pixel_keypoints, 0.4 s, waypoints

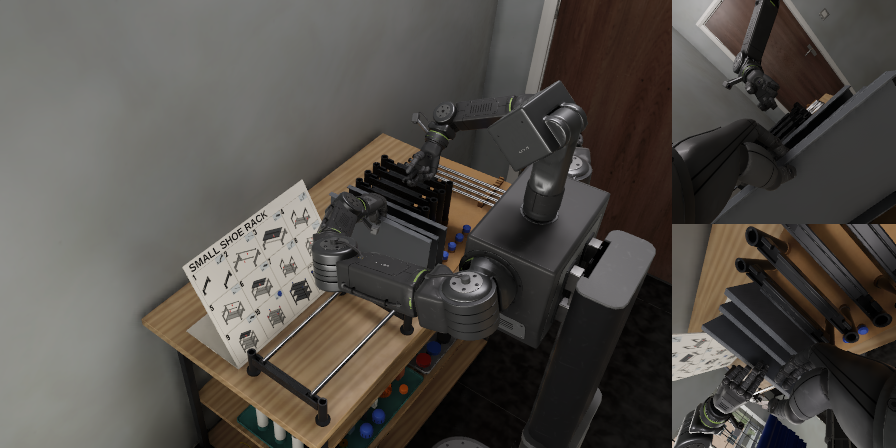R 192 -129 1836, -58 52 -63, -2 76 64, 19, tips 12 24 104, 20 56 105, 5 55 105, -8 34 55, -18 33 50. L 115 -12 1831, 19 51 84, -54 76 -35, 0, tips 13 -34 104, 19 -46 106, 3 -46 105, -8 -34 56, -18 -33 50. Base. Camera 1407, 0 -74 -67

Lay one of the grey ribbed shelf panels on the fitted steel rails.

R592398497570418496568439499t500500500i501500499m500500500l500500500 L540417464545462466549453466t500489496i499507497m501505497r500500500l500500500 B500500500
